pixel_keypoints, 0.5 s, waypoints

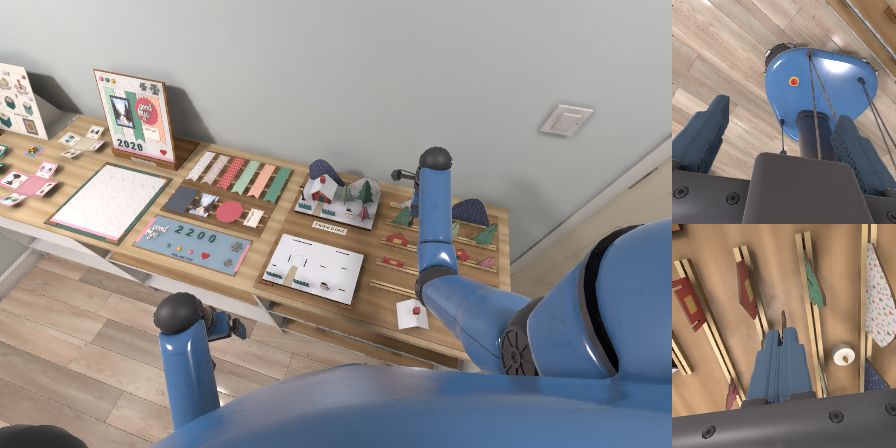R 252 -37 895, 1 54 84, 30 -81 51, 3. L -285 284 701, 1 54 84, 98 -19 12, 94. Base. Camera 898, 0 -54 -84

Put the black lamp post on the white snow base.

R523462452520502460521496455 L366651500 B500500500
